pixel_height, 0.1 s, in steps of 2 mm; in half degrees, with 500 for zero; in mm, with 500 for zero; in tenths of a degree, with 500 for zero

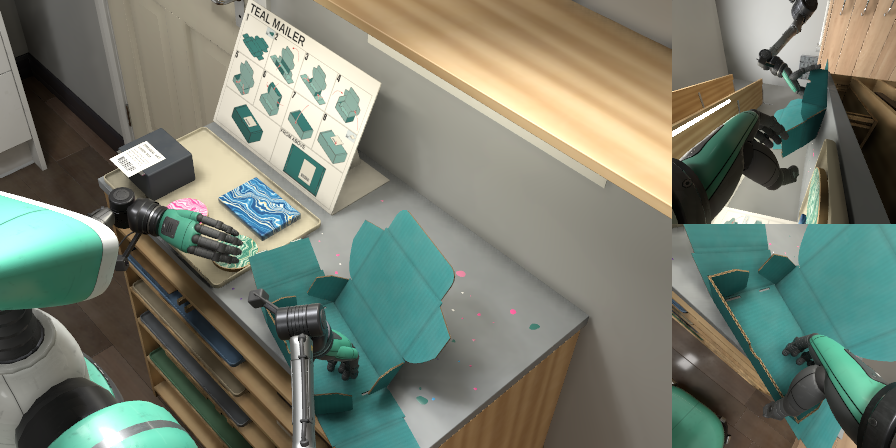R -25 1234 877, -16 97 -20, 61 25 75, 86, tips 15 -3 124, 21 94 125, 3 103 123, -12 92 122, -28 93 108. L -196 1197 1138, 87 48 7, -37 55 75, 44, tips 15 -17 124, 21 -76 125, 4 -77 125, -13 -77 121, -27 -79 109. Base. Camera 2083, 0 70 71, 100 -1 0

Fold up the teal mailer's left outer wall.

R315383420497500503498t500501500i500500500m501497502r500501500l500502499 L241244443504505511499t500500500i500499500m501501499r500500500l500500500 B500500500
